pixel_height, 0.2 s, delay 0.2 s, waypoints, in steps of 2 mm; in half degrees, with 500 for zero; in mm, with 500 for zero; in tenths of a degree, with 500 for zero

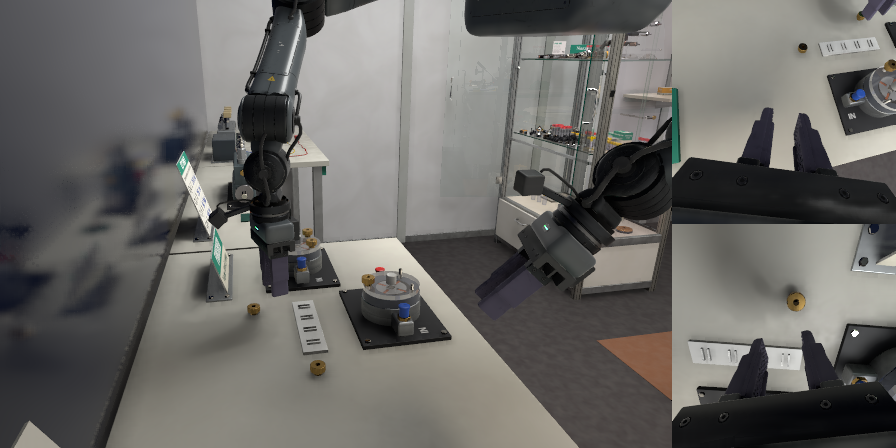R -112 386 800, 1 100 0, -44 1 90, 40. L 190 292 554, -66 74 11, 16 1 99, 26. Base. Camera 1299, 0 33 95, 100 1 0

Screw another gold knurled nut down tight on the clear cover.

R255288450500427501500 L490298503 B500500500
